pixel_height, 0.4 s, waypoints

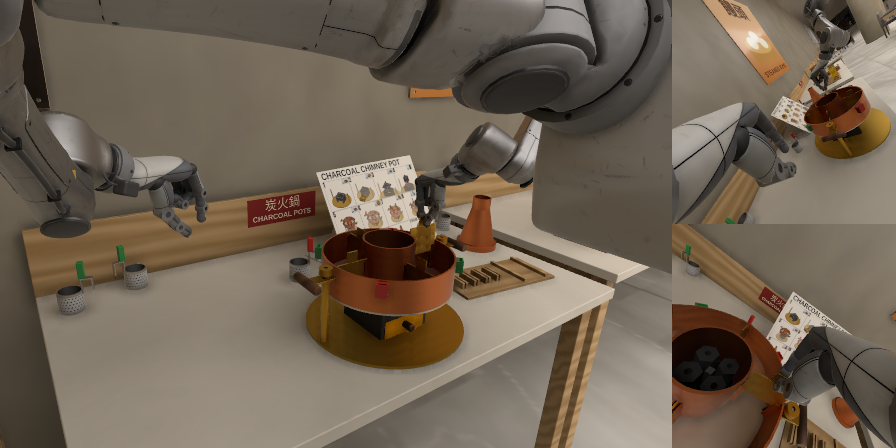R 213 347 1011, -8 99 11, -53 -13 84, 0, tips 17 43 133, 18 55 135, 7 49 67, -11 46 60. L -220 259 710, 21 91 37, -45 42 -78, 8, tips 16 -33 134, 17 -67 136, 7 -47 80, -11 -43 71. Base. Camera 577, 1 34 94, 100 -3 0

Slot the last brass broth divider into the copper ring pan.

R422234193500500500500t503535481i508463477m500499501r500499501 L192220319500500500499t500500500i500500500m500500500r500500500 B500500500
